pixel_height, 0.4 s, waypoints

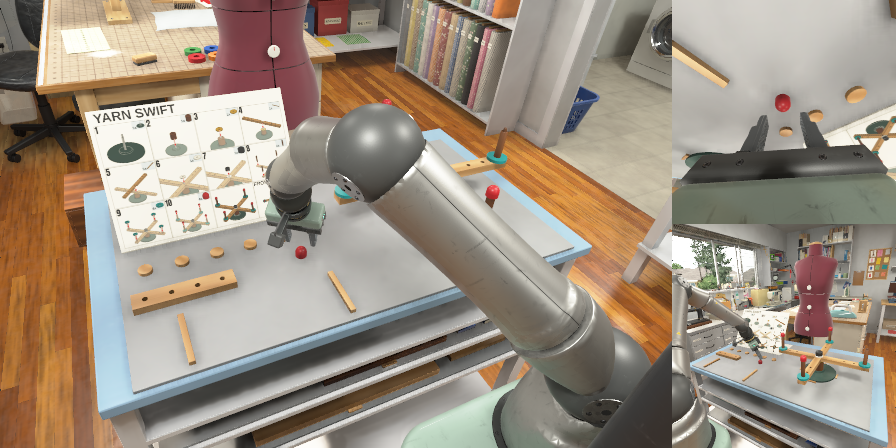R -45 655 771, 8 93 37, -98 0 22, 46. Base. Camera 714, 3 62 78, 100 -5 0

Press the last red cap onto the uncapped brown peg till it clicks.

R300240051500500500500
